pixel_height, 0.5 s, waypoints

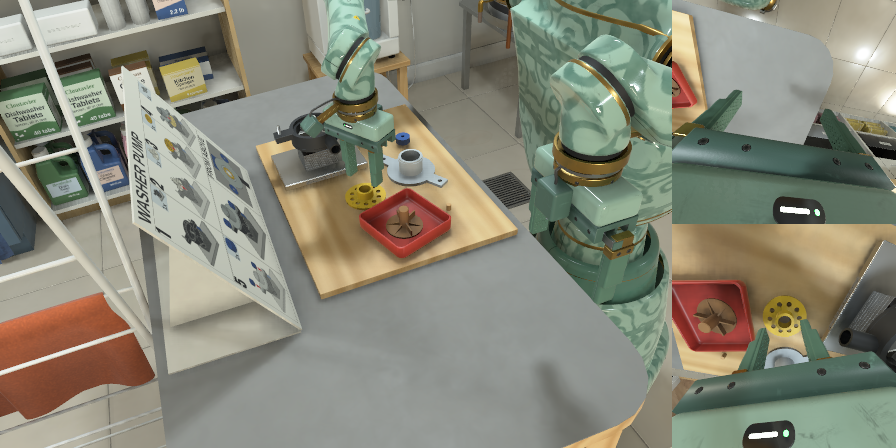R -20 593 803, 1 100 1, -75 0 66, 45. L 208 489 473, 0 100 0, 31 0 -95, 110. Base. Camera 658, -8 66 75, 99 11 0

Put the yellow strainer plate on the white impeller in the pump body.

R363188030 L568254169 B500500500
